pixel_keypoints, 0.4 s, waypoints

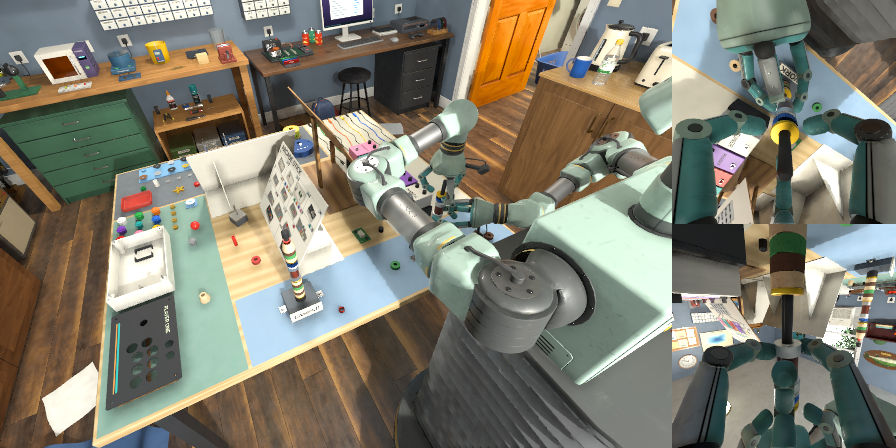R 317 -42 967, -91 -8 40, -41 21 -89, 26, tips 0 -18 140, 19 15 151, 18 -10 95. L 309 -86 923, 6 71 70, 0 70 -72, 44, tips 0 31 132, 26 -15 132, -25 -15 132. Base. Camera 857, -5 -71 -70

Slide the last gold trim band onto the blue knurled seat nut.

R642491514600485506600488520t500513493i488489495m500500500 L614383467609451466603428474t500500500i500500500m500500500 B500500500
